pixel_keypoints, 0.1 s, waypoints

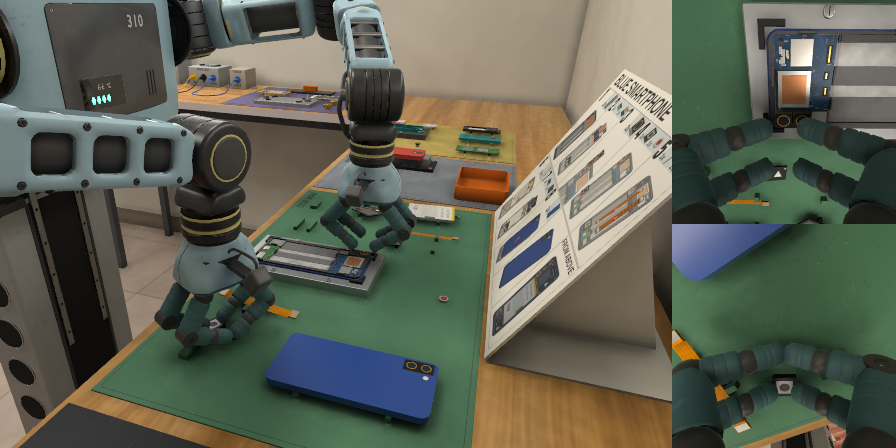R -130 131 550, -2 91 42, -72 28 -63, 0, tips 19 -6 108, 19 7 108, -19 13 109, -19 -13 109. L 45 36 702, -2 90 43, -95 -15 28, 16, tips 19 17 111, 19 -16 109, -19 -16 109, -19 15 109. Base. Camera 349, 2 -91 -42

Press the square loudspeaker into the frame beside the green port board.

R377523495395657496380668495t500501499i500499500m500496497r500505497 L533407492520522492541527494t500499499i500500500m500501500r500499500 B501500500
